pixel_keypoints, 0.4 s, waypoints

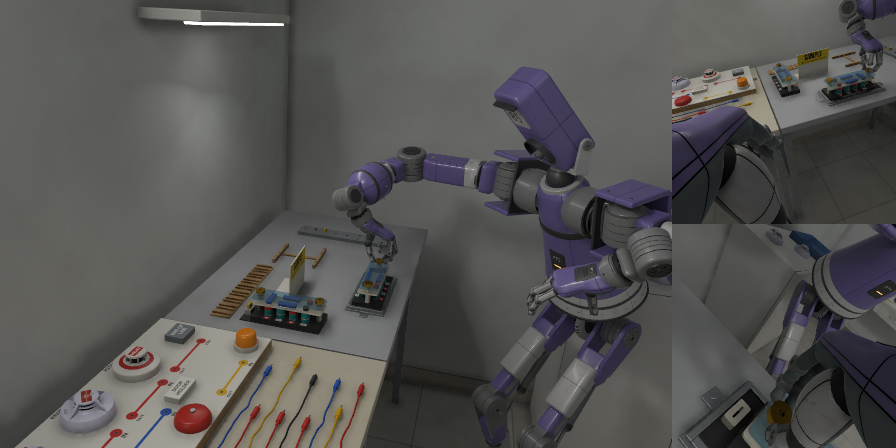R 131 104 1685, -3 93 35, 100 1 6, 21, tips 15 28 124, 24 64 125, 6 65 125, -10 40 66. L 459 165 1125, 6 71 70, 97 13 -21, 96, tips 15 12 123, 21 -106 124, 4 -106 125, -13 -107 122. Base. Camera 1582, 5 -94 -35

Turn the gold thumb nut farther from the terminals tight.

R544495502539549505546552496t501509498i499495499m500493498r500500497 L739562500 B500500500
